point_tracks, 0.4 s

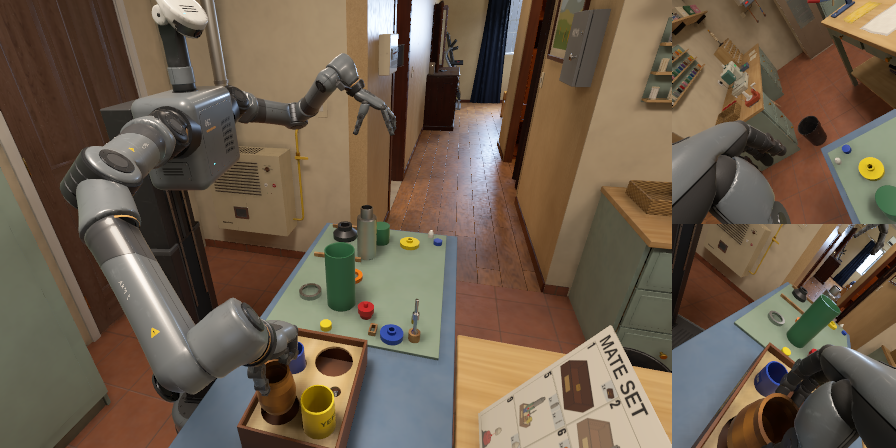R -109 256 634, 5 88 48, 27 -47 84, 47, tips 17 13 124, 26 77 125, 6 77 124, -14 43 56. L 126 -310 1212, 4 89 46, -99 -2 12, 96, tips 17 13 122, 29 -106 123, 6 -107 125, -18 -107 121. Base. Camera 663, -4 -89 -46
0: (262.7, 317.9, 0.577)
1: (264.0, 386.1, 0.606)
2: (280.2, 354.8, 0.662)
3: (0.017, 0.013, 0.124)
4: (0.026, 0.077, 0.125)
5: (0.006, 0.077, 0.124)
6: (-0.014, 0.043, 0.056)
10: (373.2, 92.0, 1.157)
11: (355.4, 130.1, 1.219)
12: (390.4, 129.8, 1.206)
13: (0.017, 0.013, 0.122)
14: (0.029, -0.106, 0.123)
15: (0.006, -0.107, 0.125)
16: (-0.018, -0.107, 0.121)
base: (0.000, 0.000, 0.000)

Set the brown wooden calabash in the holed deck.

0: (266.6, 325.9, 0.586)
1: (269.1, 389.1, 0.621)
2: (281.3, 364.7, 0.666)
3: (0.020, 0.041, 0.118)
4: (0.025, 0.064, 0.122)
5: (0.006, 0.063, 0.120)
6: (-0.013, 0.043, 0.056)
10: (373.2, 92.0, 1.157)
11: (355.3, 130.1, 1.219)
12: (390.3, 129.8, 1.206)
